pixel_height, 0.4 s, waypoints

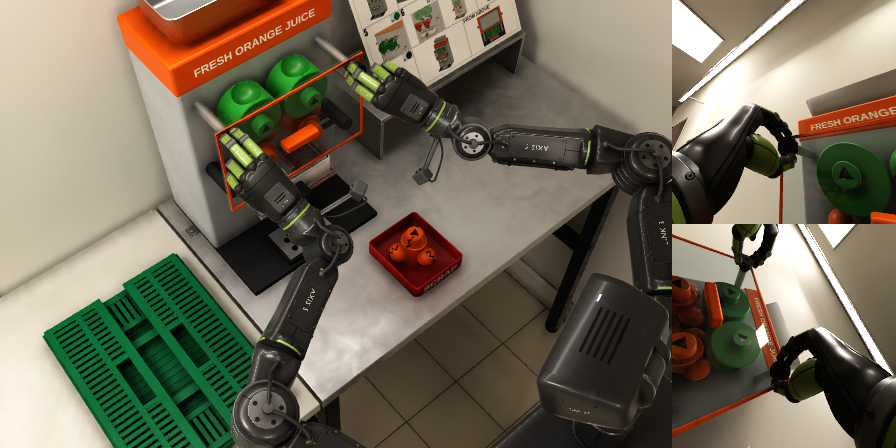R 19 901 996, -63 0 78, -56 -69 -46, 26, tips 15 26 124, 23 67 125, 6 68 125, -10 41 56, -22 41 51. L -179 900 836, -63 0 77, 29 93 23, 26, tips 15 -26 124, 24 -67 125, 6 -68 125, -10 -41 57, -22 -41 51. Base. Camera 1305, -2 80 60, 100 2 0

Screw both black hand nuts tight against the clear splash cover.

R359073404445501568486t502516496i500494498m500493498r500502499l500500500 L235144405444501567485t501483495i499508497m499509497r500499499l500500500 B500500500
